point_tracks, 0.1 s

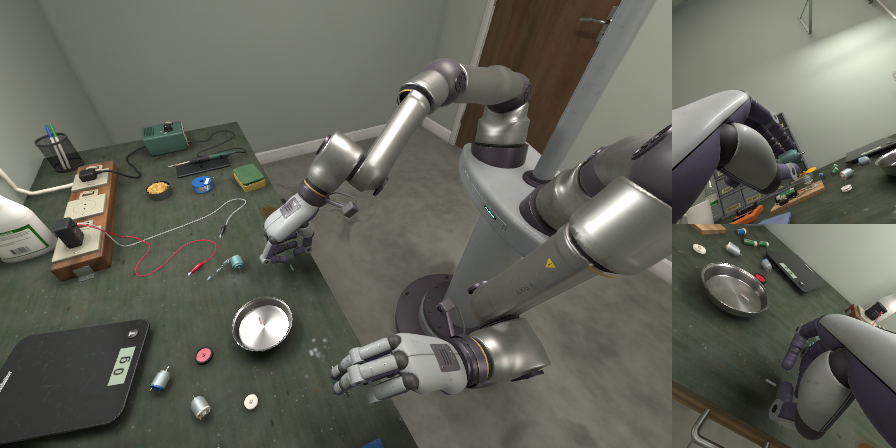R -100 78 656, -4 75 66, -89 27 -36, 0, tips 17 35 113, 25 67 114, 5 36 99, -11 30 88. L 13 207 400, -88 44 19, 42 51 76, 15, tips 17 -36 137, 24 -67 138, 6 -67 137, -11 -28 70. Camera 524, 0 -73 -68
0: (285.0, 217.1, 0.577)
1: (293.3, 257.4, 0.660)
2: (284.6, 260.3, 0.653)
3: (0.017, 0.035, 0.113)
4: (0.025, 0.067, 0.114)
5: (0.005, 0.036, 0.099)
6: (-0.011, 0.030, 0.088)
10: (429.5, 345.5, 0.378)
11: (350.0, 379.7, 0.414)
12: (339.8, 376.6, 0.387)
13: (0.017, -0.036, 0.137)
14: (0.024, -0.067, 0.138)
15: (0.006, -0.067, 0.137)
16: (-0.011, -0.028, 0.070)

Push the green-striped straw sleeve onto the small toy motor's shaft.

0: (284.1, 222.5, 0.585)
1: (292.5, 261.7, 0.668)
2: (283.8, 264.7, 0.661)
4: (0.024, 0.067, 0.114)
10: (429.6, 345.4, 0.378)
11: (348.0, 379.0, 0.408)
12: (342.1, 377.2, 0.393)
13: (0.018, -0.056, 0.130)
14: (0.023, -0.056, 0.134)
15: (0.005, -0.057, 0.132)
16: (-0.011, -0.028, 0.071)
